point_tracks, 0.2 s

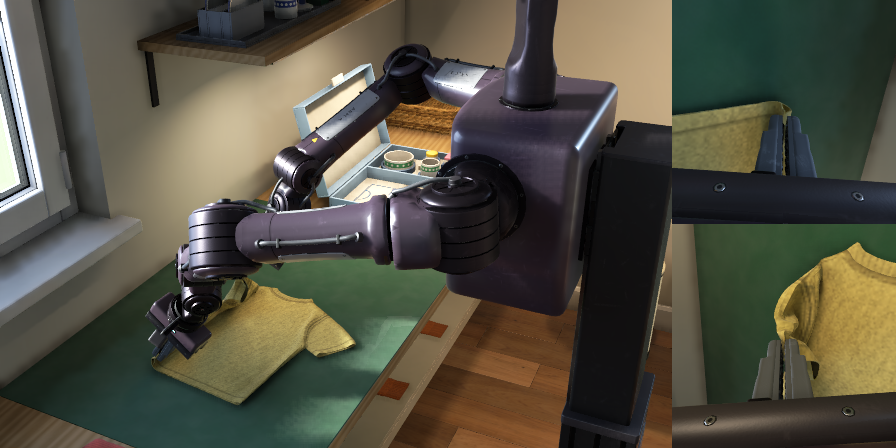R -186 93 1682, -47 60 64, 82 57 6, 2. L -327 240 1534, -47 60 65, -71 -69 12, 2. Base. Camera 954, -2 -89 -46
0: (268.8, 233.4, 1.604)
1: (239.8, 265.0, 1.681)
2: (248.7, 271.2, 1.682)
10: (182.9, 317.3, 1.457)
11: (156.3, 346.8, 1.536)
12: (164.6, 355.3, 1.533)
base: (0.000, 0.000, 0.000)

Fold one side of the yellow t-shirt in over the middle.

0: (277.6, 240.0, 1.599)
1: (248.7, 271.8, 1.675)
2: (256.7, 277.4, 1.677)
10: (185.7, 319.1, 1.454)
11: (159.4, 348.9, 1.533)
12: (166.7, 356.6, 1.530)
